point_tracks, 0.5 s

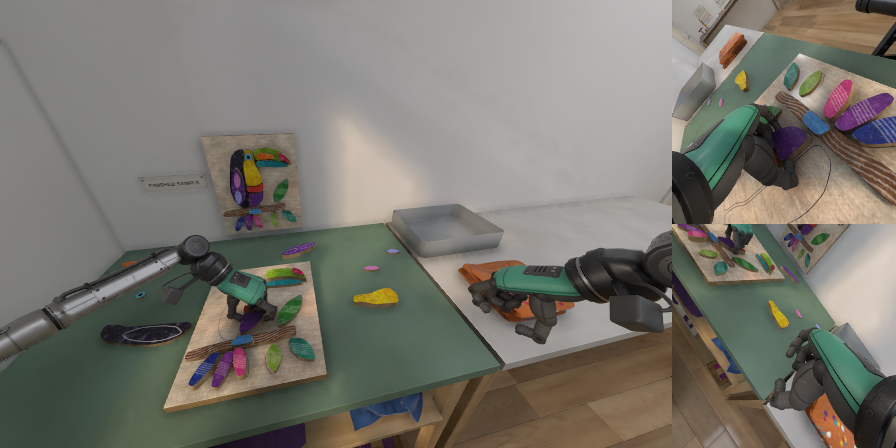R 285 171 388, 0 88 48, -61 -38 69, 23, tips 17 21 107, 16 73 107, 6 43 74, -10 41 66, -21 39 59. L -200 235 547, 0 88 47, -100 -1 3, 32, tips 16 -15 110, 16 -79 111, 6 -45 64, -10 -42 58, -21 -41 52. Base. Camera 1288, -1 -88 -48
0: (528.0, 267.6, 0.331)
1: (514.1, 330.4, 0.373)
2: (486.3, 313.6, 0.403)
3: (0.017, 0.021, 0.107)
4: (0.016, 0.073, 0.107)
5: (0.006, 0.043, 0.074)
6: (-0.010, 0.041, 0.066)
7: (-0.021, 0.039, 0.059)
10: (243.4, 282.3, 0.490)
11: (242.6, 319.1, 0.548)
12: (263.6, 319.7, 0.546)
13: (0.016, -0.015, 0.110)
14: (0.016, -0.079, 0.111)
15: (0.006, -0.045, 0.064)
16: (-0.010, -0.042, 0.058)
17: (-0.021, -0.041, 0.052)
base: (0.000, 0.000, 0.000)

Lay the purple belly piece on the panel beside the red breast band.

0: (527.8, 267.5, 0.331)
1: (514.0, 330.4, 0.373)
2: (486.0, 313.4, 0.403)
3: (0.017, 0.020, 0.107)
6: (-0.010, 0.041, 0.065)
10: (240.2, 274.7, 0.480)
11: (239.2, 313.0, 0.538)
12: (261.7, 313.6, 0.536)
13: (0.015, -0.013, 0.112)
14: (0.016, -0.079, 0.112)
15: (0.006, -0.045, 0.065)
16: (-0.011, -0.042, 0.057)
